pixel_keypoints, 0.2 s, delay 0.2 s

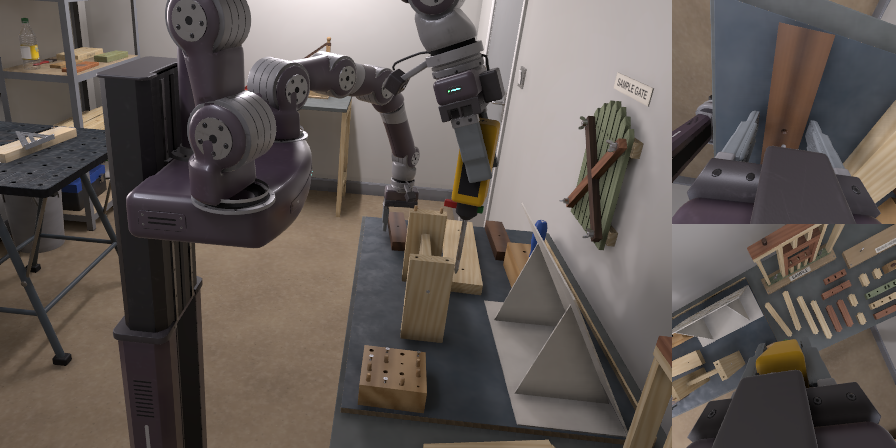R 189 -76 740, 30 92 25, -37 36 -86, 46. L 185 9 1718, -6 91 41, 100 6 0, 68. Base. Camera 1572, 6 -91 -41

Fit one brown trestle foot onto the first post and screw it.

R621274500647401494640419506 L564453503575509503546506503 B500500500
